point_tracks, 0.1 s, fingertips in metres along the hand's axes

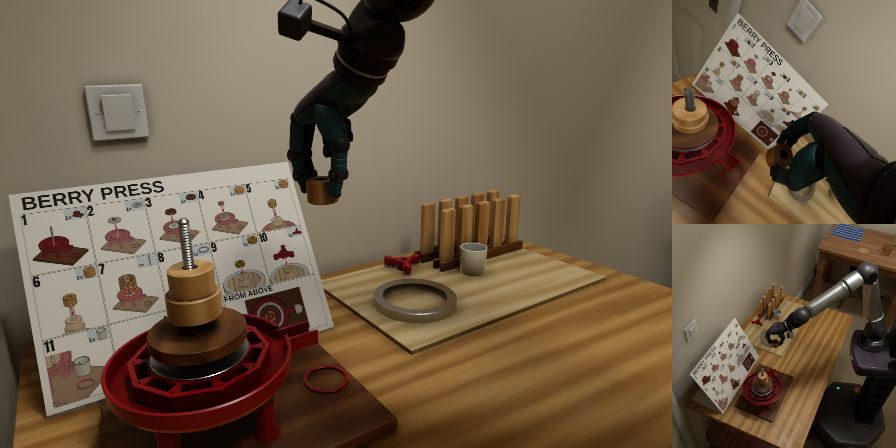R -18 -50 574, 3 96 28, -62 -21 75, 31, tips 15 22 124, 23 68 126, 6 68 125, -10 42 56, -22 42 51. Base. Camera 402, -3 -96 -29
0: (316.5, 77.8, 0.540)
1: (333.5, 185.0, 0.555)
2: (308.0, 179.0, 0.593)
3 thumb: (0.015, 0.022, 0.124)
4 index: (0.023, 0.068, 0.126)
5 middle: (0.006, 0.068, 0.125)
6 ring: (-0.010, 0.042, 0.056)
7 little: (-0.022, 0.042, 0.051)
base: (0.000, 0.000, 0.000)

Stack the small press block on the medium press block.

0: (262.8, 62.2, 0.501)
1: (278.8, 177.1, 0.521)
2: (261.9, 172.8, 0.549)
3 thumb: (0.015, 0.034, 0.122)
4 index: (0.023, 0.063, 0.124)
5 middle: (0.006, 0.061, 0.123)
6 ring: (-0.010, 0.043, 0.056)
